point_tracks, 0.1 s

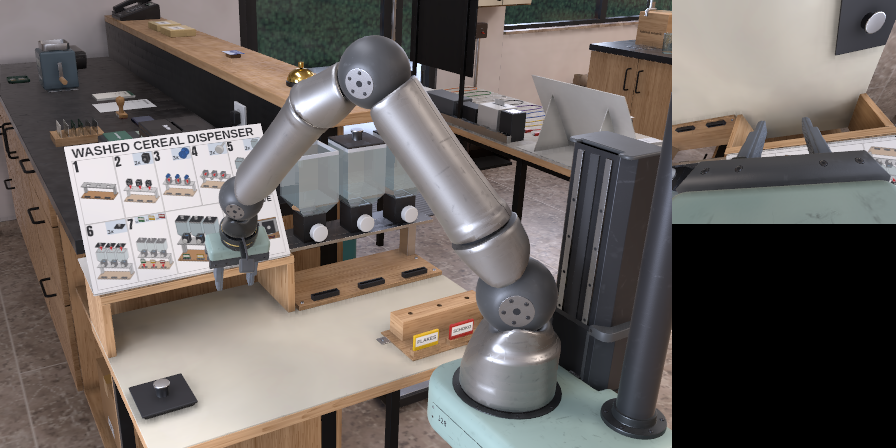R -196 109 1400, -15 69 71, -93 14 -33, 50. Base. Camera 809, 0 -93 -38
0: (237.1, 237.4, 1.315)
1: (251.4, 276.3, 1.412)
2: (215.7, 282.4, 1.388)
base: (0.000, 0.000, 0.000)

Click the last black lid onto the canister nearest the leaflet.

0: (220.3, 259.9, 1.293)
1: (234.4, 297.9, 1.390)
2: (198.1, 304.7, 1.364)
